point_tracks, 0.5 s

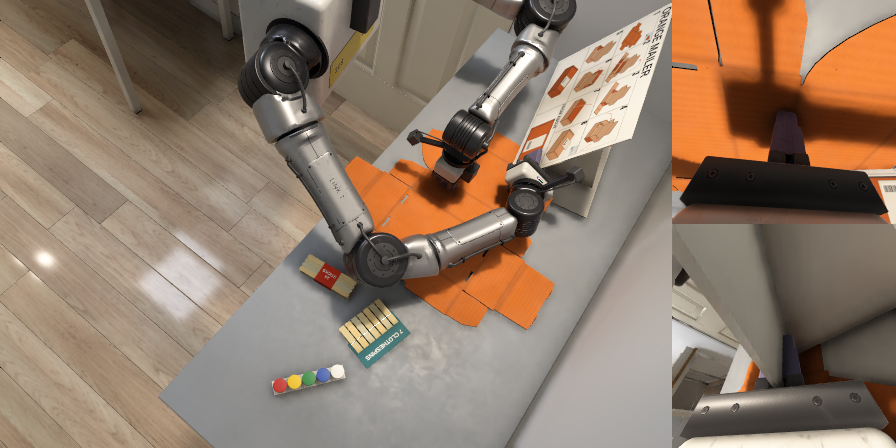R 438 -144 1204, 37 -72 59, 73 61 29, 3. L 250 -95 1220, -3 47 88, 64 -67 37, 0. Base. Camera 1893, 6 -47 -88
0: (525.6, 194.8, 1.133)
1: (531.0, 154.0, 1.201)
2: (537.5, 160.8, 1.208)
10: (459.7, 148.8, 1.114)
11: (449.8, 177.5, 1.224)
12: (444.7, 183.2, 1.216)
base: (0.000, 0.000, 0.000)

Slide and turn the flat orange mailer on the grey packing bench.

0: (531.1, 191.8, 1.137)
1: (538.2, 152.7, 1.206)
2: (543.8, 158.8, 1.212)
10: (453.4, 152.3, 1.132)
11: (442.8, 180.3, 1.242)
12: (437.7, 186.0, 1.234)
